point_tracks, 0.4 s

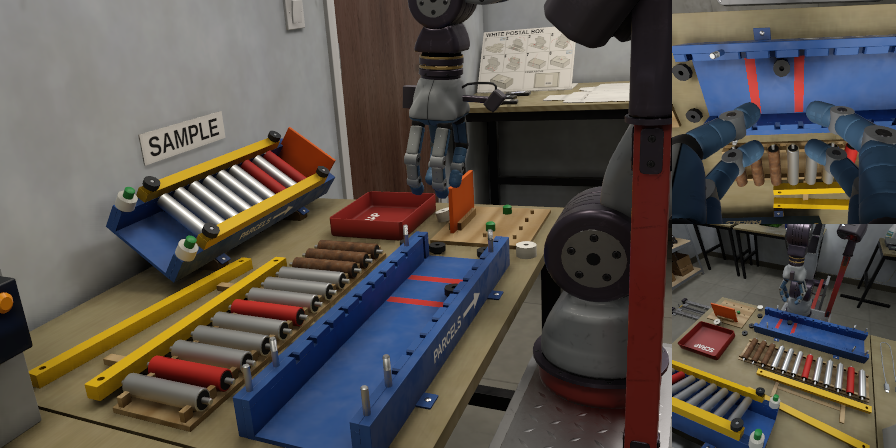R 145 -61 966, 2 94 34, -47 31 -83, 37, tips 18 -27 147, 18 26 147, -18 26 146, -18 -27 146. Camera 434, -10 -95 -30
0: (438.9, 96.9, 0.925)
1: (442.4, 175.7, 0.990)
2: (428.8, 185.8, 0.943)
3: (0.018, -0.027, 0.147)
4: (0.018, 0.026, 0.147)
5: (-0.018, 0.026, 0.146)
6: (-0.018, -0.027, 0.146)

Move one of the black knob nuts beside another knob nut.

0: (441.4, 126.1, 0.938)
1: (444.8, 202.1, 1.002)
2: (431.4, 213.4, 0.955)
4: (0.018, 0.027, 0.146)
5: (-0.018, 0.027, 0.146)
